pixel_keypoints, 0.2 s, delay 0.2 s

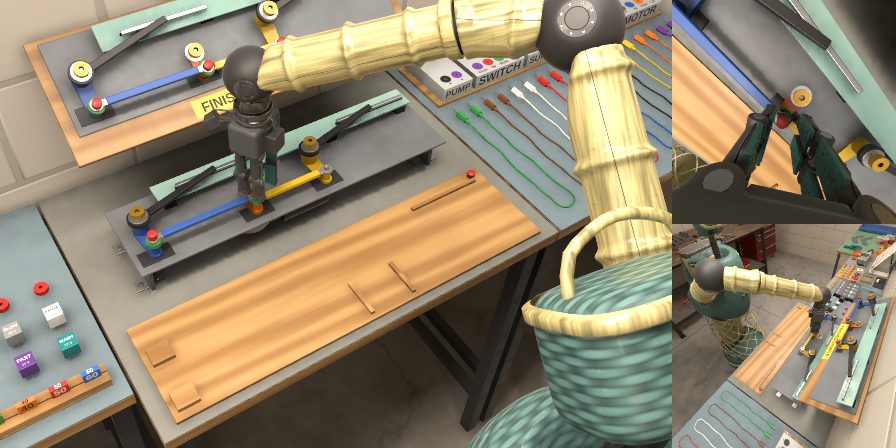R -138 -77 1352, -3 66 75, 46 -66 60, 30. Camera 1120, 3 -66 -75

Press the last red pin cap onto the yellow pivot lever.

R463328511455418511472395510
